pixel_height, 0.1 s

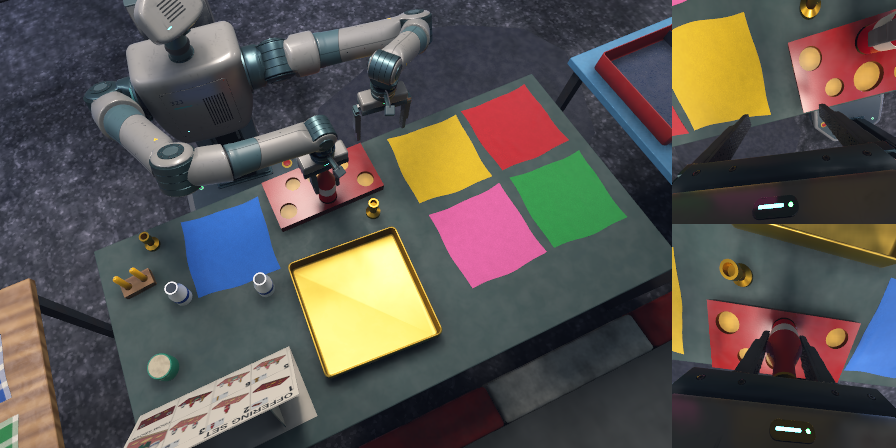R -81 1179 638, 0 100 0, -91 0 -41, 53. L 80 1143 803, 0 100 0, -96 0 -30, 128. Base. Camera 1274, -4 92 40, 100 4 0

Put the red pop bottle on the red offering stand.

R326184095500500500494 L379128131500500500500
